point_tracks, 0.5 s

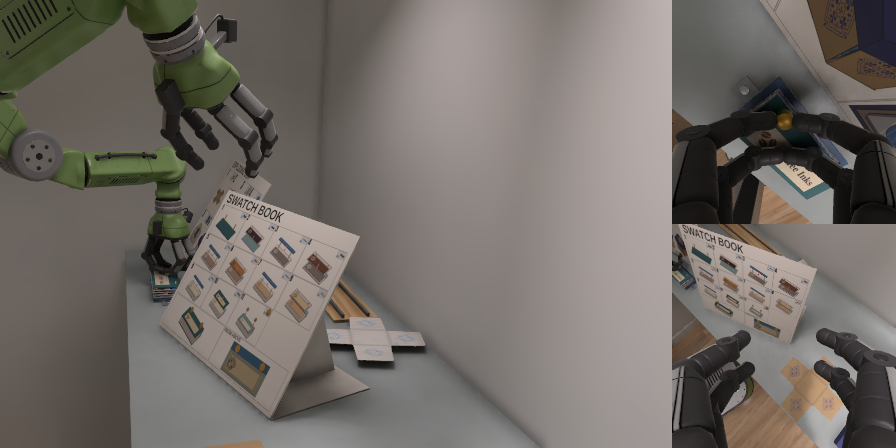R -130 -86 778, 23 67 71, 89 15 -43, 63, tips 18 -40 147, 18 40 147, -18 40 147, -18 -40 147. L -391 116 1485, -5 97 23, 93 13 -35, 11, tips 18 14 130, 18 -13 130, -18 -6 129, -18 6 130. Base. Camera 496, 6 -97 -22
0: (190.4, 70.8, 0.693)
1: (201.8, 149.2, 0.796)
2: (257.4, 156.3, 0.760)
3: (0.018, -0.040, 0.147)
4: (0.018, 0.040, 0.147)
5: (-0.018, 0.040, 0.147)
6: (-0.018, -0.040, 0.147)
10: (167.5, 222.9, 1.458)
11: (173.2, 273.9, 1.479)
12: (162.3, 271.8, 1.490)
13: (0.018, 0.014, 0.130)
14: (0.018, -0.013, 0.130)
15: (-0.018, -0.006, 0.129)
16: (-0.018, 0.006, 0.130)
base: (0.000, 0.000, 0.000)

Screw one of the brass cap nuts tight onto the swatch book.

0: (190.5, 70.8, 0.693)
1: (201.7, 149.2, 0.796)
2: (257.8, 156.4, 0.760)
5: (-0.018, 0.039, 0.146)
6: (-0.018, -0.039, 0.147)
10: (164.4, 221.1, 1.469)
11: (164.4, 272.1, 1.487)
12: (164.9, 269.5, 1.506)
13: (0.018, 0.008, 0.127)
14: (0.018, -0.003, 0.125)
15: (-0.018, 0.002, 0.125)
16: (-0.018, -0.003, 0.125)
